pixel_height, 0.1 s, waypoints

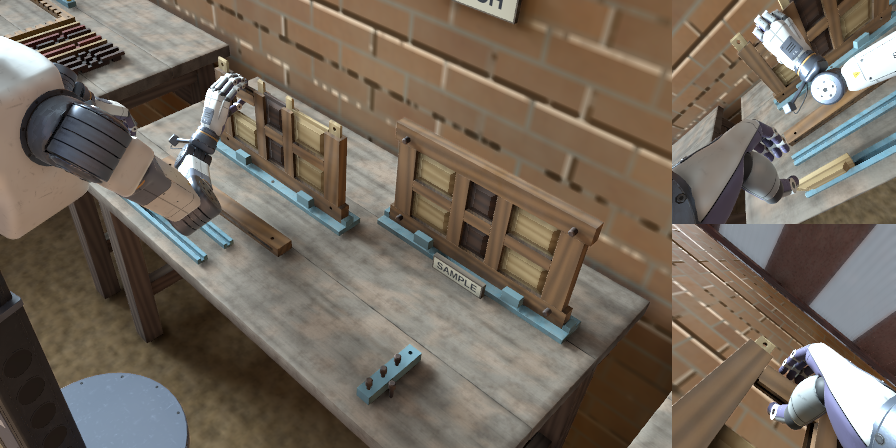R -240 879 1506, 65 0 76, -11 -99 9, 44, tips 15 17 124, 21 76 125, 3 75 125, -13 76 122, -28 78 109. L -523 948 1368, 0 100 -3, -71 -3 -71, 36, tips 15 -21 124, 21 -72 125, 4 -72 125, -12 -73 122, -28 -75 109. Base. Camera 1098, 0 66 75, 100 -1 0

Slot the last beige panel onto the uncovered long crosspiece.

R237090219500501500499t500500500i500500500r500501500l500501500 L123160127503507499501t500500500i501500500m500500500r500500500l500500500 B500500500
